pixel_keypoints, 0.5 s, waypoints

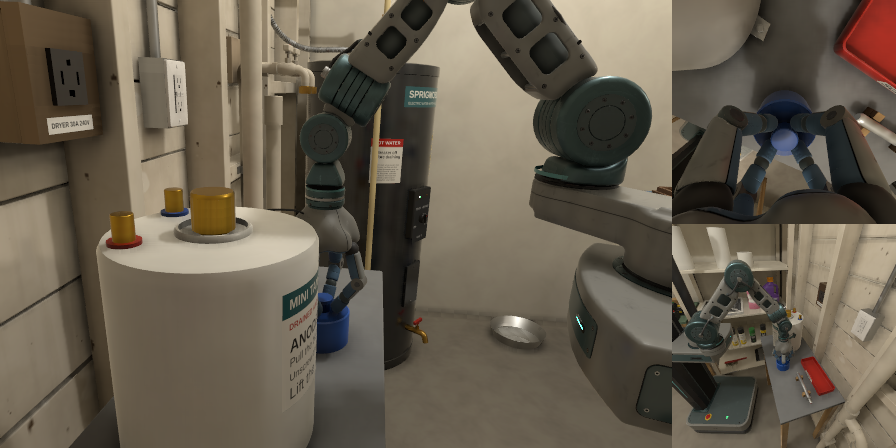R -23 123 721, -3 96 29, 35 -26 90, 31, tips 0 -24 156, 25 0 156, 0 26 156, -25 0 156. Camera 399, 4 -96 -29

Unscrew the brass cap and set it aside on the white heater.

R488320408469451399501440425t500486501i513500501m500512501r487500501
